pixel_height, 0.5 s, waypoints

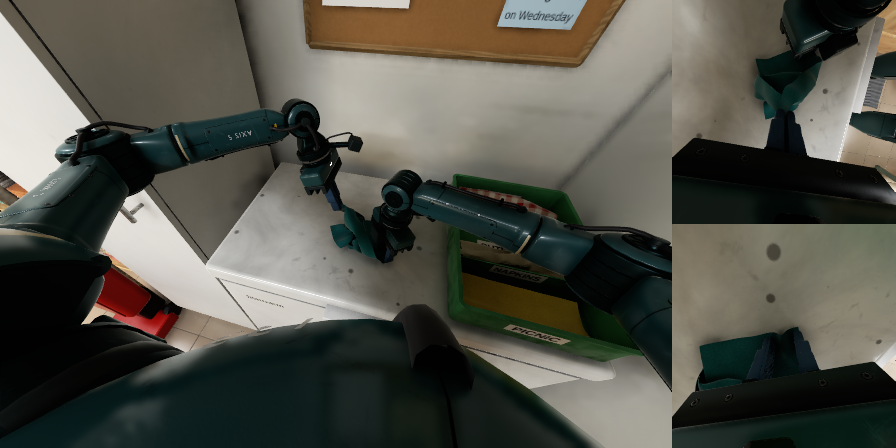R 127 497 337, 1 100 0, 34 0 -94, 28. L 2 390 403, 33 94 -12, -29 -2 -96, 2. Base. Camera 510, 0 75 66, 100 0 0

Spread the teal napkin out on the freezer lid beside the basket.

R383250009500500500490 L336203120500500500503
